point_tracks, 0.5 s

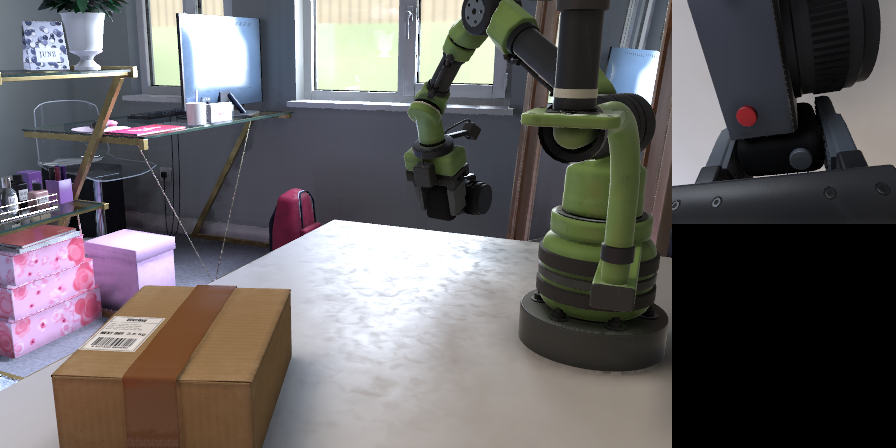R 187 -39 1215, 21 84 49, 78 16 -61, 51. Camera 369, 0 -97 -25
0: (431.2, 139.9, 1.155)
1: (423.9, 198.4, 1.236)
2: (458.9, 204.0, 1.193)

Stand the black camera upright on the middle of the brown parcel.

0: (390.7, 110.0, 1.061)
1: (375.5, 176.4, 1.135)
2: (412.3, 178.2, 1.120)
